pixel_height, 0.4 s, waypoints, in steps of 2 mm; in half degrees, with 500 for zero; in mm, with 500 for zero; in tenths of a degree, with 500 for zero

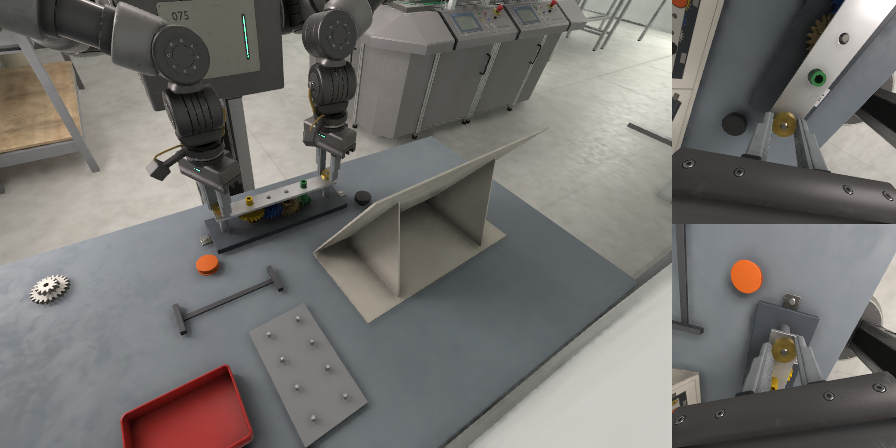R -209 467 493, 0 100 0, -86 0 50, 27. L 10 465 625, 0 100 0, -78 0 63, 27. Base. Camera 1401, 5 71 70, 100 -6 0

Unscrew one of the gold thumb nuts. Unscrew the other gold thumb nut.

R218205467500386501490 L326172468499385500490 B500500500
